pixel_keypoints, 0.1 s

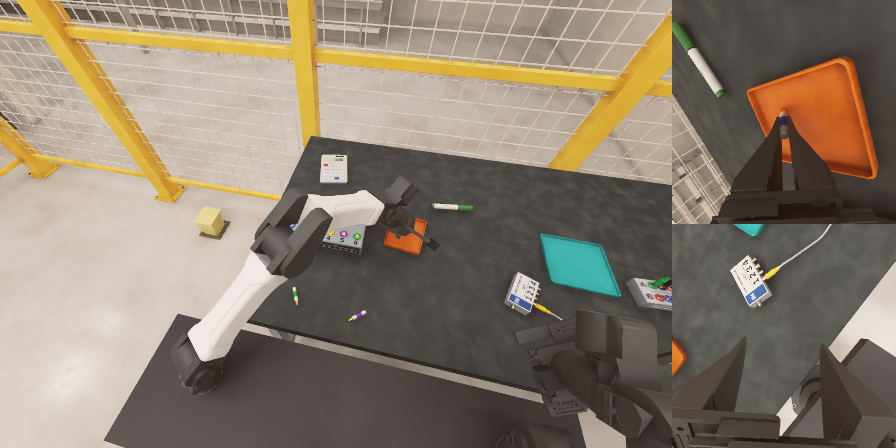R 423 219 481, 32 17 93, 28 92 -27, 75. L 228 16 822, 39 12 91, -51 85 11, 8. Camera 699, 0 -61 -79

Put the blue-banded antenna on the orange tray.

R780716500 L567500502570515503578497500
